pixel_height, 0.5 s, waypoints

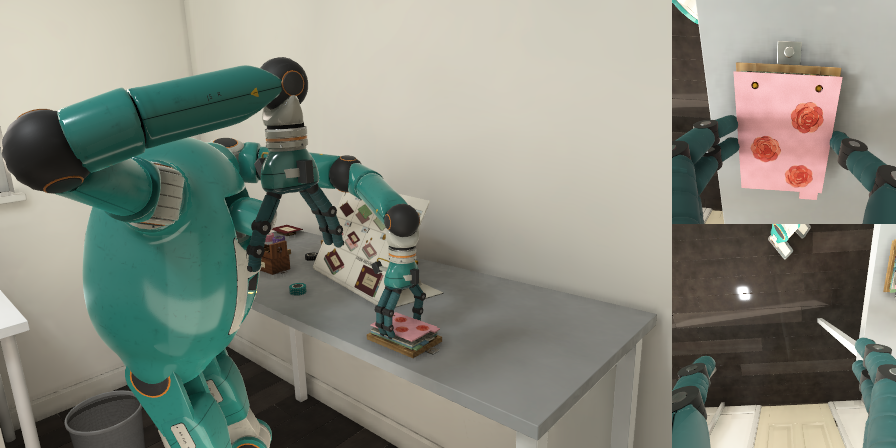R -72 214 735, 1 100 0, 74 -1 67, 126, tips 0 -75 146, 12 74 147, -12 74 147. L 118 498 1064, -3 100 -2, 74 3 67, 83, tips 0 51 145, 12 -50 146, -12 -50 146. Base. Camera 539, -1 24 97, 100 6 0

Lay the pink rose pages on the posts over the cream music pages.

R296247325i500500500m500500500 L401323038500500500485t500497500i500503500m500503500 B500500500
